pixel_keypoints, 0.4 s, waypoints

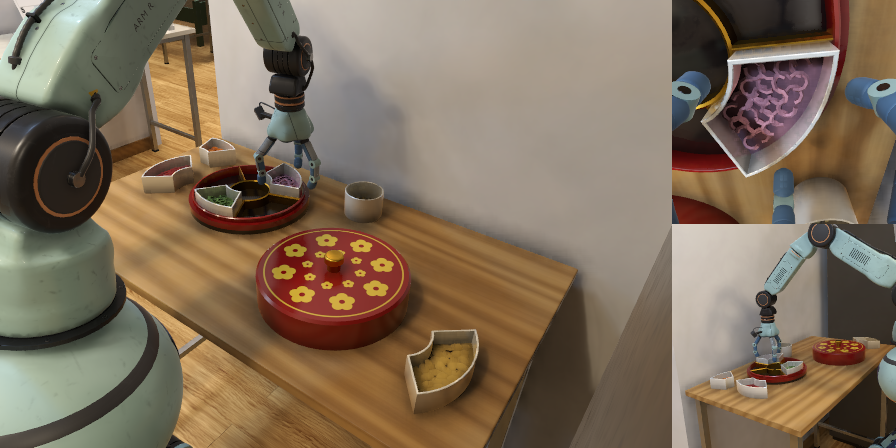R -95 -107 1087, -2 84 54, 94 -17 30, 102, tips 0 -65 147, 49 28 147, -48 28 147. Base. Camera 556, 3 -84 -54

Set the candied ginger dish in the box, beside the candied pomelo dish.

R462316440431403454494400434t500504500i505503500m495503500 B500500500
